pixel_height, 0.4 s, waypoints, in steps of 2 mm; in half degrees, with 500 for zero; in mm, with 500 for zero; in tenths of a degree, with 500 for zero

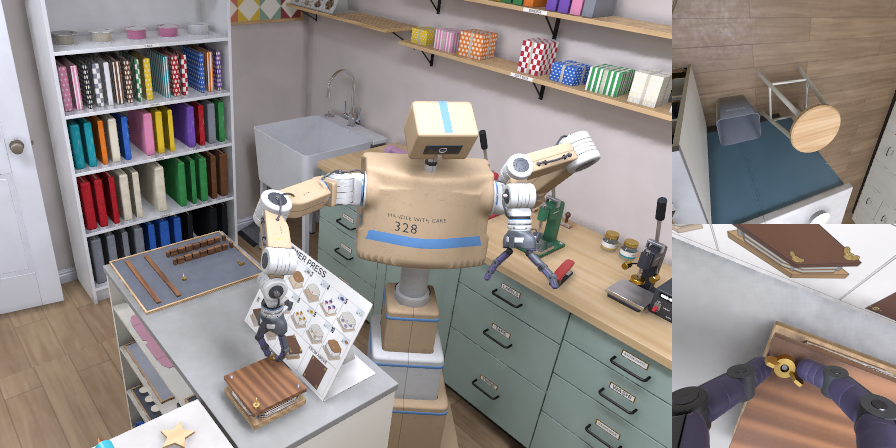R -119 1093 1241, 0 100 1, 83 0 -55, 18, tips 0 -17 147, 0 17 147. L 524 838 1254, 6 91 -42, 61 -36 -70, 126, tips 0 101 127, 0 -100 130. Base. Camera 2031, 3 48 88, 100 -5 0

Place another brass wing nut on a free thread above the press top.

R270342488500497500501t500499500i500500500 L518285596t500500499i500498499 B500500500
